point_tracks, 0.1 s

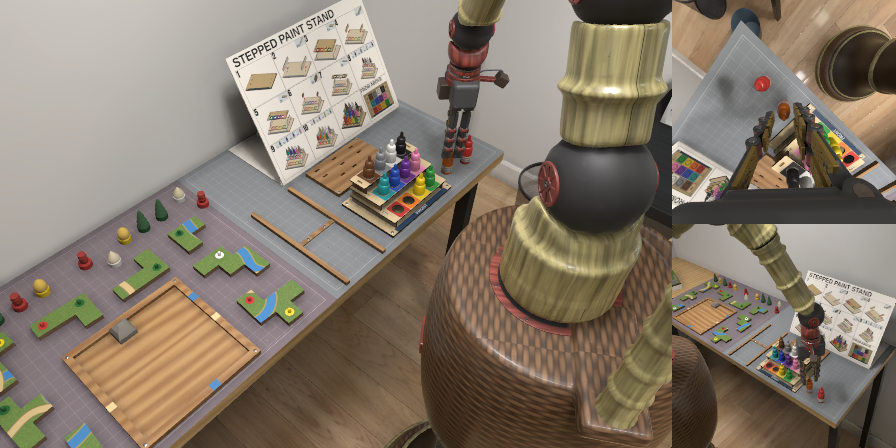R 257 -179 1339, 0 70 72, 5 72 -70, 32. Base. Camera 1722, 0 -69 -72
0: (458.2, 97.3, 1.253)
1: (448.0, 135.8, 1.357)
2: (452.1, 150.2, 1.322)
base: (0.000, 0.000, 0.000)

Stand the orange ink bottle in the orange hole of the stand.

0: (457.4, 102.0, 1.262)
1: (448.1, 142.3, 1.360)
2: (450.7, 151.7, 1.337)
